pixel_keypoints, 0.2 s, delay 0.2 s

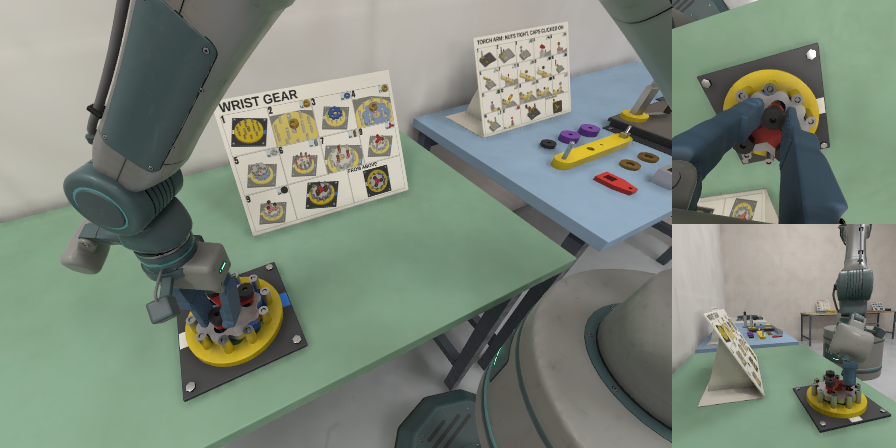R -199 143 470, 3 73 68, -99 -5 10, 26. Camera 499, -4 -72 -69

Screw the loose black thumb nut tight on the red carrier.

R350553513381638492376611533
